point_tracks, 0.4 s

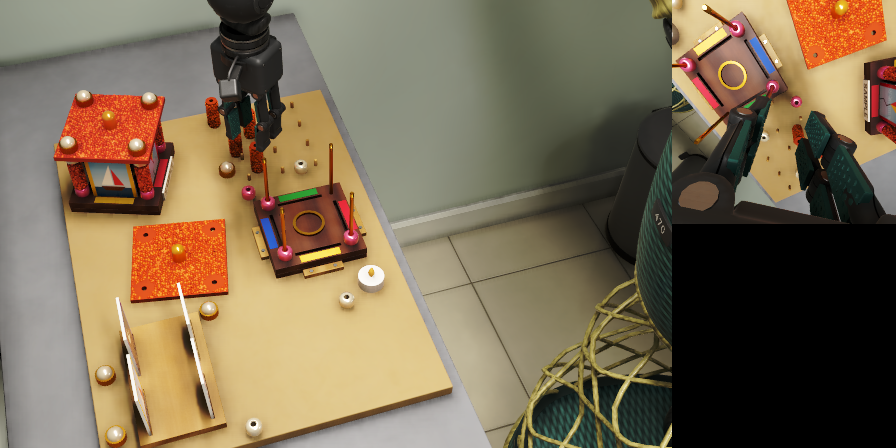R -117 -139 1285, 0 65 76, -86 -38 33, 37. Camera 1077, 0 -65 -76
0: (246.1, 57.5, 1.194)
1: (269.5, 131.7, 1.276)
2: (235.7, 117.5, 1.295)

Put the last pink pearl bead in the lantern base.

0: (235.1, 72.8, 1.236)
1: (261.5, 134.7, 1.330)
2: (222.1, 138.7, 1.324)
